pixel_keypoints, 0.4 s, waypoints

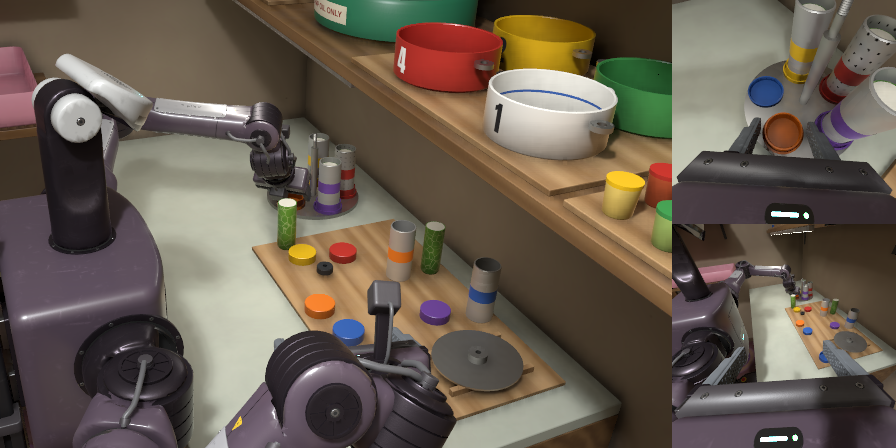R 3 125 788, -22 -15 96, 97 -7 22, 110. L -99 -69 1695, 14 28 95, 97 17 -19, 65. Base. Camera 827, 5 -87 -50

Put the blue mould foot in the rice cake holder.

R533742499 L444359464477398465436388467 B500500500
